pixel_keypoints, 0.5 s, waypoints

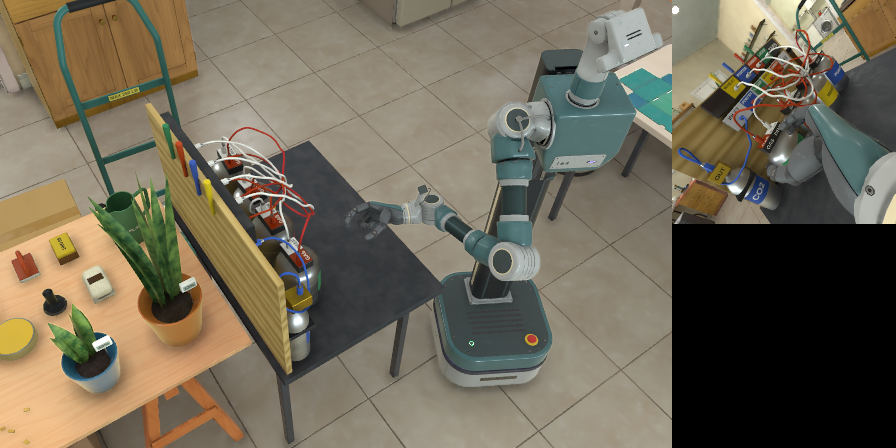R 63 13 1807, -68 61 -40, -73 -53 42, 60, tips 15 9 124, 24 84 125, 7 85 125, -10 40 66, -21 39 59. Base. Camera 2334, 1 -64 -77

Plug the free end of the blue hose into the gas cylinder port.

R535425535518471537497447539t500500500i500500500m500500500r500500500l500500500 B500500500
